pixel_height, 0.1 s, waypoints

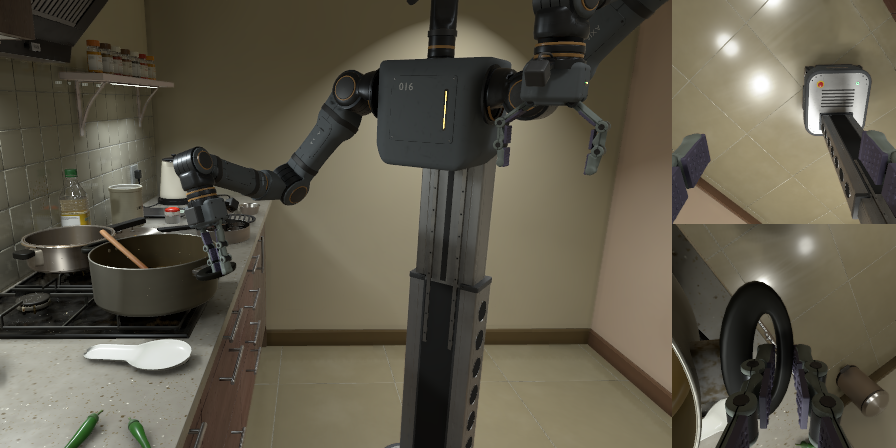R -242 353 1011, 28 94 -20, 82 -34 -45, 14. L 299 88 695, 0 100 0, -80 0 60, 106. Camera 501, 1 24 97, 100 -2 0

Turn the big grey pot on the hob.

R199278147499538501486 L543170413
